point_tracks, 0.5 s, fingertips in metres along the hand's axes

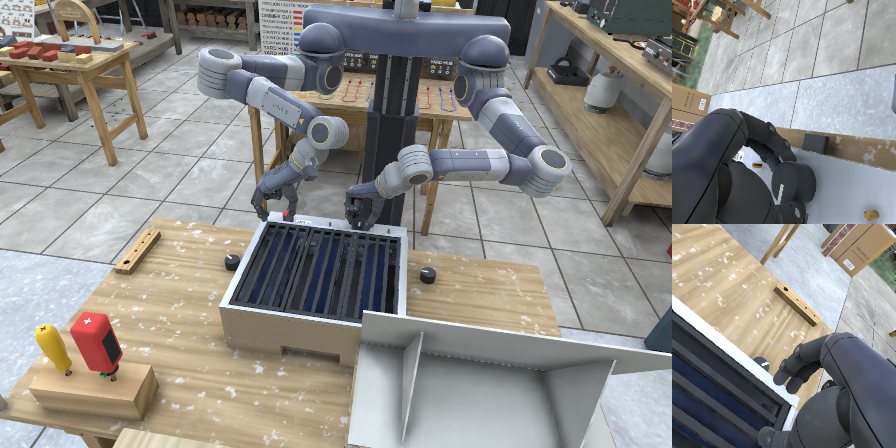R -137 -21 976, -4 79 61, -100 -6 2, 40, tips 15 19 125, 24 74 125, 6 74 125, -10 40 66, -21 39 59. L 60 -2 1063, -25 87 44, 61 49 -63, 31, tips 13 -23 124, 24 -68 125, 6 -68 125, -10 -43 56, -22 -42 51. Base. Camera 761, 4 -79 -61
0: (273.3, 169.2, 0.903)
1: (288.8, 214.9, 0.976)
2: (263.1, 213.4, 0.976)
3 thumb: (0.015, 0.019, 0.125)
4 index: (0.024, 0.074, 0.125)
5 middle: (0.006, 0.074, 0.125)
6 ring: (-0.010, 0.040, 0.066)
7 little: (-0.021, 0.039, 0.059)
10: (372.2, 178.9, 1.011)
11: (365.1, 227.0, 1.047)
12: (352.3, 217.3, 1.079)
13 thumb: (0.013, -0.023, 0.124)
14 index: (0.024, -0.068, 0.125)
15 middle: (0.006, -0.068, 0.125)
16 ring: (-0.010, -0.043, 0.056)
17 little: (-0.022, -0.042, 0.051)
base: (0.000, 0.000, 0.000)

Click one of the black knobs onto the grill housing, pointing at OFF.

0: (273.0, 169.5, 0.902)
1: (288.6, 215.2, 0.975)
2: (262.7, 213.7, 0.976)
3 thumb: (0.015, 0.019, 0.124)
4 index: (0.024, 0.075, 0.125)
6 ring: (-0.010, 0.040, 0.065)
10: (372.1, 176.9, 1.006)
11: (363.4, 223.8, 1.048)
12: (354.4, 216.9, 1.070)
13 thumb: (0.019, -0.060, 0.109)
14 index: (0.022, -0.051, 0.119)
15 middle: (0.005, -0.051, 0.118)
16 ring: (-0.010, -0.044, 0.055)
17 little: (-0.021, -0.042, 0.051)
